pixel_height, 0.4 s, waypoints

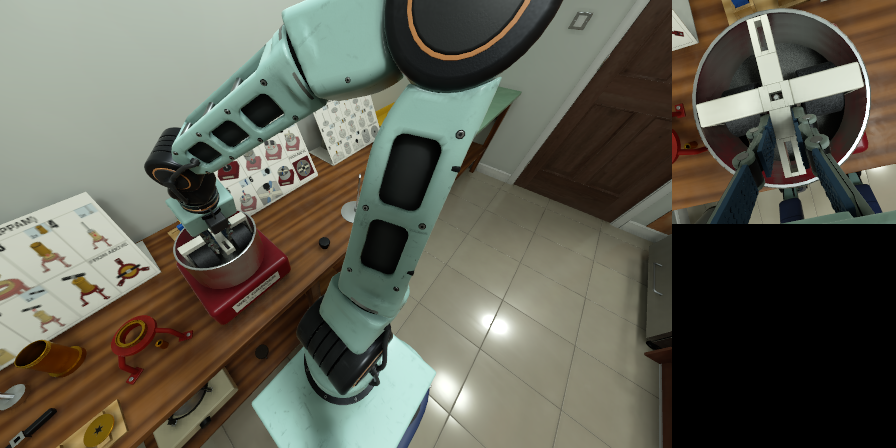R -290 443 343, -25 94 23, 69 0 73, 21. Base. Camera 673, 0 75 66, 100 0 0

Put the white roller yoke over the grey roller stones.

R220240218500500500489
